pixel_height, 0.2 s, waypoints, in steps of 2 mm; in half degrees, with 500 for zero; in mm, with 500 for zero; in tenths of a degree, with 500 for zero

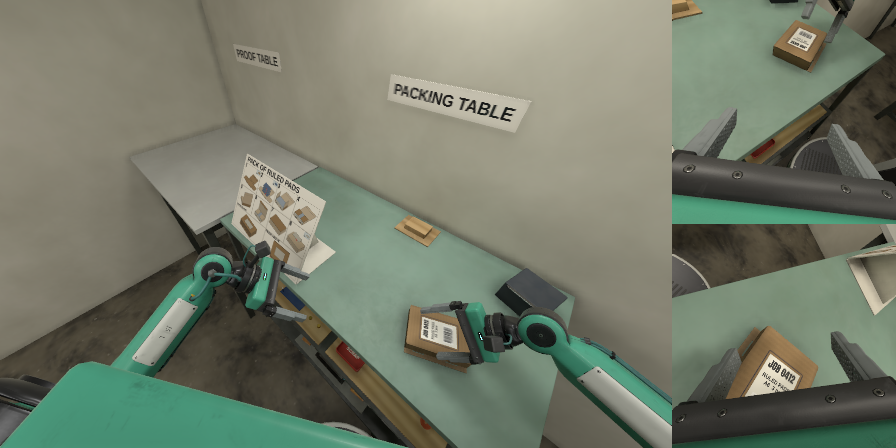R 239 591 236, -71 66 23, -31 -60 74, 100. L -83 525 298, 82 58 1, 2 -1 -100, 100. Base. Camera 1592, 0 69 72, 100 0 0

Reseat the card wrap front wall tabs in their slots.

R430333496488511504500 L282293538500496500500 B500500500
